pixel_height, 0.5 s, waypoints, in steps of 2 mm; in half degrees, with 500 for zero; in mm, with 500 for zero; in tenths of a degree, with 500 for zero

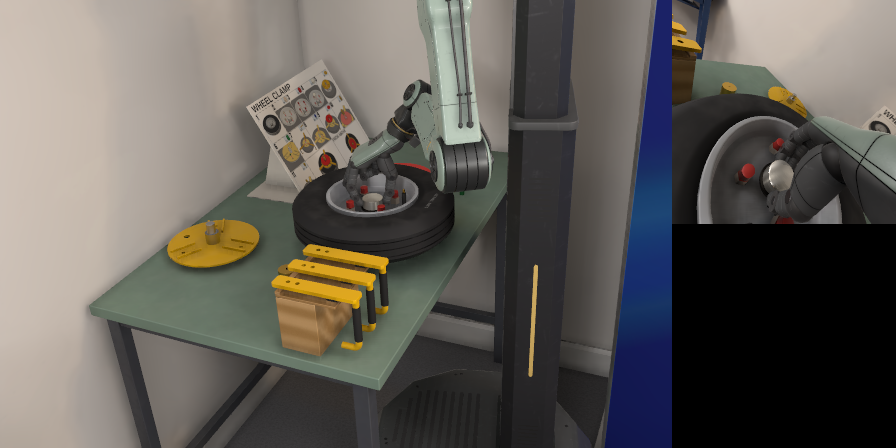R 21 796 1599, 0 100 0, -99 0 14, 42, tips 19 24 149, 32 85 150, 8 85 150, -13 51 67. Base. Camera 1647, -4 47 88, 100 8 0

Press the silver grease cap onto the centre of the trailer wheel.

R371184442500500500516t501492500i500509500m500509500r500497506 B500500501
